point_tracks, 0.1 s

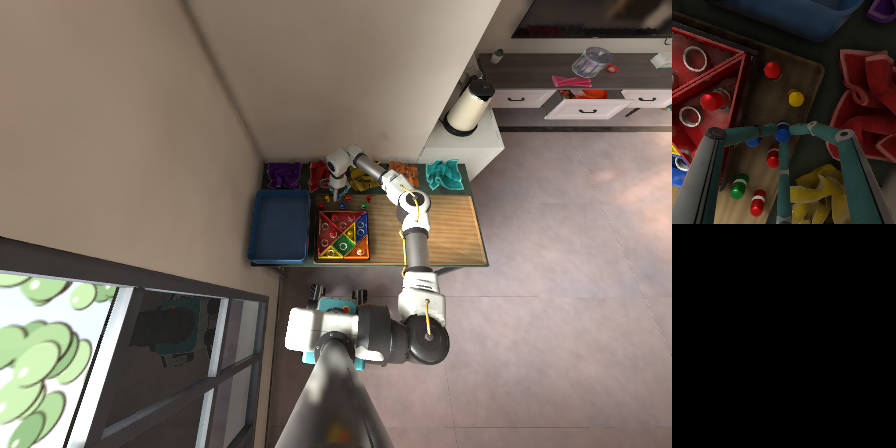R 8 -144 1185, 0 36 93, 21 -91 35, 20, tips 0 -17 199, 13 8 199, -14 8 198. Base. Camera 1830, 0 -36 -93
0: (336.7, 183.2, 1.073)
1: (335.8, 198.7, 1.178)
2: (337.3, 192.0, 1.192)
3: (0.000, -0.017, 0.199)
4: (0.013, 0.008, 0.199)
5: (-0.014, 0.008, 0.198)
base: (0.000, 0.000, 0.000)

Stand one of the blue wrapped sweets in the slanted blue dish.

0: (337.4, 179.6, 1.037)
1: (336.6, 194.4, 1.145)
2: (337.7, 190.1, 1.153)
3: (0.000, -0.011, 0.197)
4: (0.005, 0.003, 0.196)
5: (-0.006, 0.003, 0.195)
